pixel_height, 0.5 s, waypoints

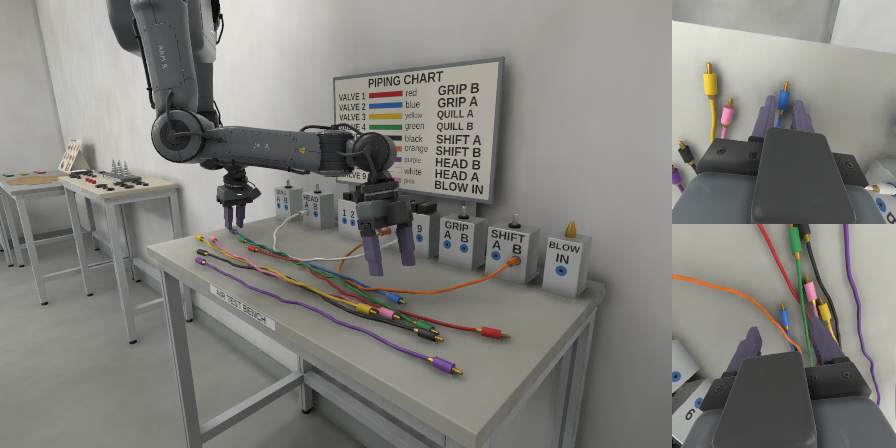R 98 270 696, 14 97 -19, -82 0 -57, 70. L -320 312 1178, -17 97 18, 76 1 65, 26. Base. Camera 344, -1 26 96, 100 3 0

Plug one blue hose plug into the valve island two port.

R391263074 L233228016500500499500 B500500500
